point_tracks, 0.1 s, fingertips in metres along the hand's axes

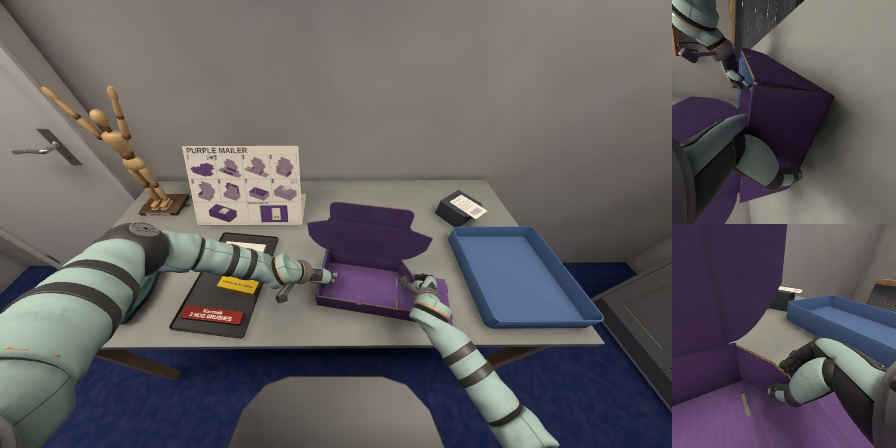R 239 180 713, -30 13 94, 87 -36 33, 9, tips 14 28 104, 18 50 105, 6 50 105. L -38 171 740, 6 18 98, -99 -8 7, 25, tips 11 -20 104, 18 -57 105, 3 -58 105. Base. Head 0 45. Camera 684, 0 -67 -74
0: (439.5, 285.2, 0.599)
1: (407.7, 282.5, 0.708)
2: (414.8, 278.3, 0.718)
3 thumb: (0.014, 0.028, 0.104)
4 index: (0.018, 0.050, 0.105)
5 middle: (0.006, 0.050, 0.105)
10: (318.7, 277.6, 0.622)
11: (316.7, 274.7, 0.741)
12: (330.2, 276.1, 0.738)
13 thumb: (0.011, -0.020, 0.104)
14 index: (0.018, -0.057, 0.105)
15 middle: (0.003, -0.058, 0.105)
base: (0.000, 0.000, 0.000)
head: (0.001, 0.785)

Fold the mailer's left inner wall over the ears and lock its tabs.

0: (442.1, 285.7, 0.590)
1: (406.8, 284.4, 0.695)
2: (419.3, 277.0, 0.712)
3 thumb: (0.013, 0.015, 0.104)
4 index: (0.018, 0.063, 0.105)
5 middle: (0.005, 0.063, 0.105)
10: (318.3, 277.7, 0.612)
11: (315.0, 274.0, 0.732)
12: (331.4, 275.6, 0.728)
13 thumb: (0.012, -0.016, 0.104)
14 index: (0.018, -0.061, 0.105)
15 middle: (0.003, -0.062, 0.105)
head: (-0.001, 0.787)
